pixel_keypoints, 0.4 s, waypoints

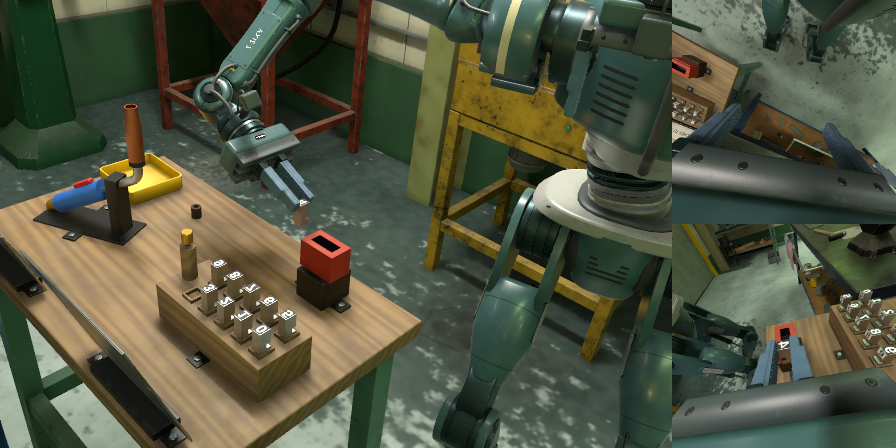R -55 -36 950, 62 74 -28, -70 35 -62, 17. L 314 -114 698, -6 84 54, 88 30 -37, 110. Base. Camera 630, 6 -84 -54

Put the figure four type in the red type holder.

R429391484483475478473482489 L828170500 B500500500
